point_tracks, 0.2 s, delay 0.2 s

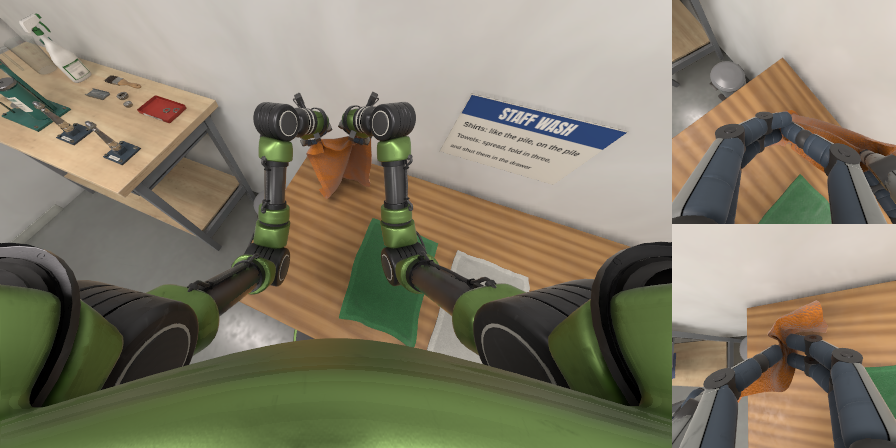R 59 -280 704, 0 -12 99, 90 43 5, 2, tips 0 -9 142, 12 11 145, -12 10 144. L -62 -273 703, 0 -12 99, 93 -38 -4, 0, tips 0 5 141, 12 -1 142, -12 -9 145. Base. Head 0 63. Camera 1663, 0 -45 -89
0: (357.5, 121.5, 0.585)
1: (350.5, 132.4, 0.704)
2: (356.9, 135.7, 0.705)
3: (0.000, -0.009, 0.142)
4: (0.012, 0.011, 0.145)
5: (-0.012, 0.010, 0.144)
10: (311.2, 123.4, 0.583)
11: (318.1, 134.6, 0.702)
12: (312.2, 137.1, 0.703)
13: (0.000, 0.005, 0.141)
14: (0.012, -0.001, 0.142)
15: (-0.012, -0.009, 0.145)
base: (0.000, 0.000, 0.000)
head: (-0.002, 1.099)

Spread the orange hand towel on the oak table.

0: (360.2, 104.3, 0.561)
1: (353.0, 111.2, 0.674)
2: (358.8, 114.5, 0.677)
3: (0.000, 0.008, 0.134)
4: (0.012, -0.004, 0.138)
5: (-0.012, -0.004, 0.138)
10: (311.6, 104.8, 0.561)
11: (318.7, 112.2, 0.675)
12: (312.5, 114.8, 0.677)
13: (0.000, -0.009, 0.133)
14: (0.012, 0.006, 0.138)
15: (-0.012, 0.007, 0.137)
